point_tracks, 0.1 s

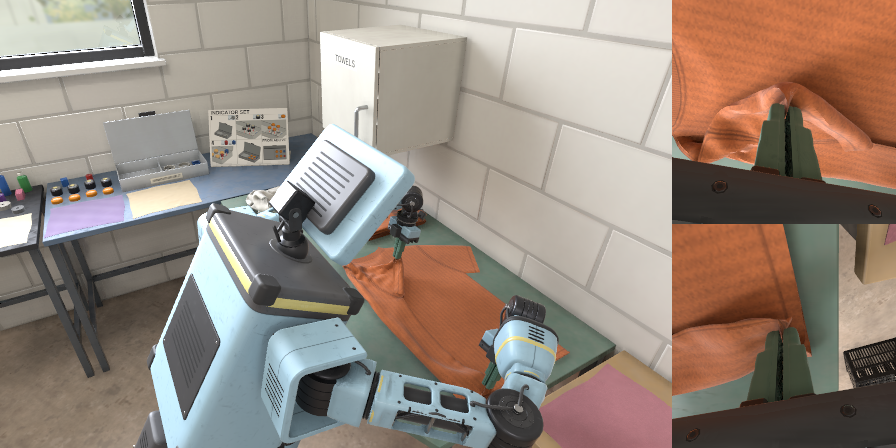R 380 393 1076, -27 89 37, 48 45 -75, 2. L 209 103 1478, -17 89 43, 48 45 -75, 2. Base. Camera 950, -1 -85 -52
0: (508.1, 343.0, 1.032)
1: (484.9, 378.0, 1.084)
2: (491.5, 384.5, 1.067)
10: (404.7, 222.0, 1.427)
11: (398.3, 254.9, 1.470)
12: (394.4, 251.6, 1.487)
base: (0.000, 0.000, 0.000)

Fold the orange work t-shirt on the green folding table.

0: (512.6, 344.0, 1.042)
1: (486.7, 379.1, 1.088)
2: (493.6, 385.8, 1.071)
10: (409.1, 224.5, 1.442)
11: (401.8, 257.2, 1.483)
12: (397.7, 253.7, 1.501)
